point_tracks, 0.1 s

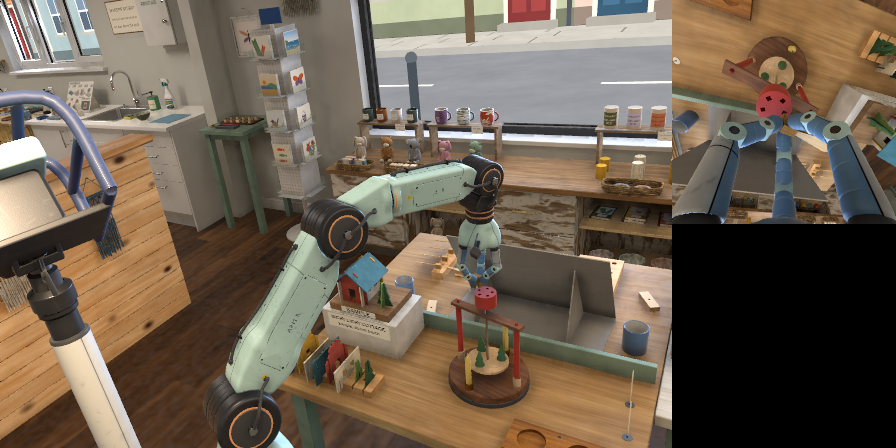R 330 119 1268, 12 88 46, -66 -27 70, 9, tips 0 -10 146, 12 7 146, -12 7 146. Base. Camera 987, -14 -90 -42
0: (478.5, 229.1, 1.213)
1: (484.0, 277.0, 1.258)
2: (473.2, 272.7, 1.278)
3: (0.000, -0.010, 0.146)
4: (0.012, 0.007, 0.146)
5: (-0.012, 0.007, 0.146)
base: (0.000, 0.000, 0.000)

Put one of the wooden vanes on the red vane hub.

0: (478.5, 229.3, 1.213)
1: (482.3, 276.5, 1.261)
2: (474.9, 273.5, 1.275)
3: (0.001, -0.010, 0.146)
4: (0.006, 0.005, 0.143)
5: (-0.005, 0.005, 0.143)
